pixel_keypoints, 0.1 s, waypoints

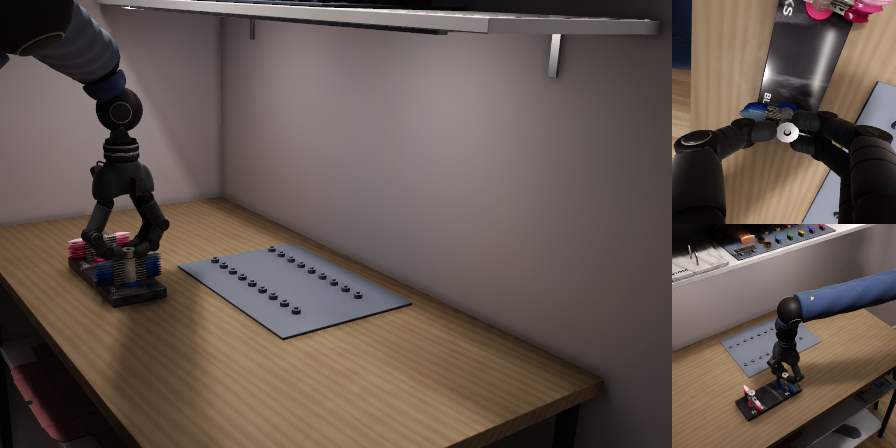R -377 57 1350, -3 96 29, 67 -19 72, 14, tips 0 -19 158, 15 18 160, -15 18 160. Base. Camera 534, 3 -96 -29

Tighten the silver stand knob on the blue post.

R288451500283552495299543504t500496500i500504500m500504500 B500500500
